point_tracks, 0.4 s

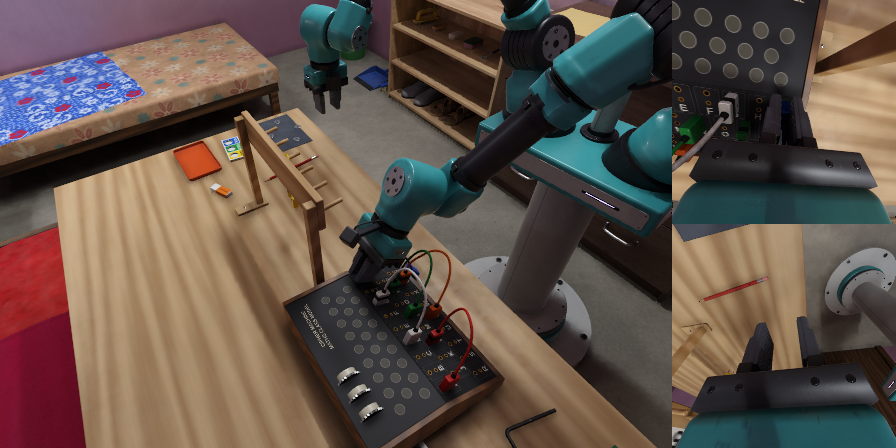R -21 -305 1050, 5 71 70, 86 -38 33, 32. L 49 89 763, -41 80 44, -50 -60 63, 11. Camera 689, -5 -71 -71
0: (323.5, 56.6, 0.965)
1: (317.6, 106.4, 1.041)
2: (335.4, 100.5, 1.058)
10: (392.1, 218.9, 0.711)
11: (357.1, 265.4, 0.773)
12: (366.1, 276.6, 0.754)

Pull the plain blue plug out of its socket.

0: (323.6, 56.6, 0.965)
1: (317.7, 106.3, 1.041)
2: (335.5, 100.5, 1.058)
10: (397.2, 206.6, 0.696)
11: (362.8, 257.1, 0.755)
12: (368.8, 264.3, 0.742)
